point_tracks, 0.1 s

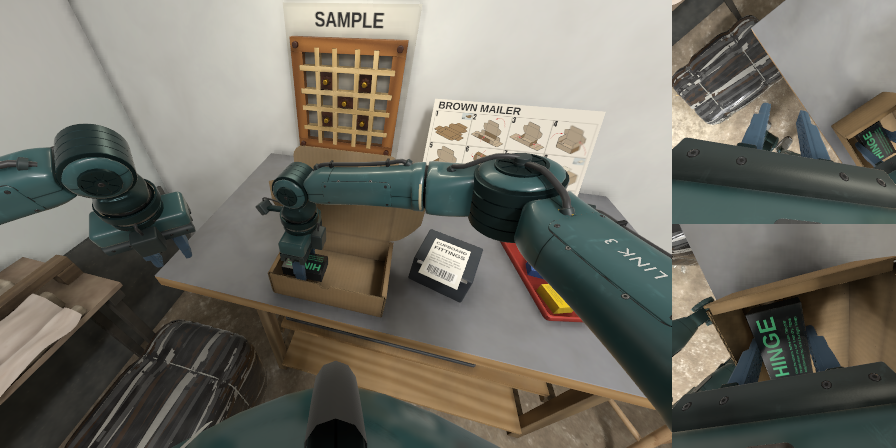R -66 90 571, 0 74 68, 26 -65 71, 51. L -281 52 449, -13 57 81, 89 -30 35, 34. Base. Head 0 42. Camera 1351, 0 -74 -67
0: (299.8, 224.0, 0.490)
1: (299.1, 277.5, 0.546)
2: (310.2, 252.3, 0.596)
10: (136.7, 211.3, 0.351)
11: (188.1, 248.3, 0.458)
12: (153.1, 259.1, 0.439)
base: (0.000, 0.000, 0.000)
head: (-0.001, 0.735)

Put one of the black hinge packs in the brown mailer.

0: (302.2, 233.6, 0.509)
1: (302.1, 282.4, 0.569)
2: (311.2, 260.9, 0.612)
10: (136.4, 210.8, 0.351)
11: (188.0, 247.9, 0.458)
12: (152.9, 258.8, 0.439)
